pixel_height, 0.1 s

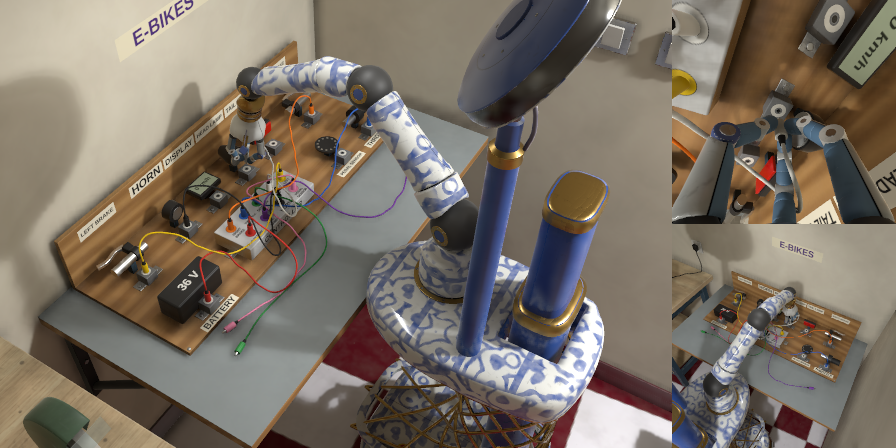R -250 1306 1505, -17 98 11, -82 -20 53, 8, tips 0 -17 146, 8 4 144, -9 6 145. Base. Camera 1387, -1 72 69, 100 1 0

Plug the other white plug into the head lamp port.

R244156077499500498493t500511495i489494493m513492492
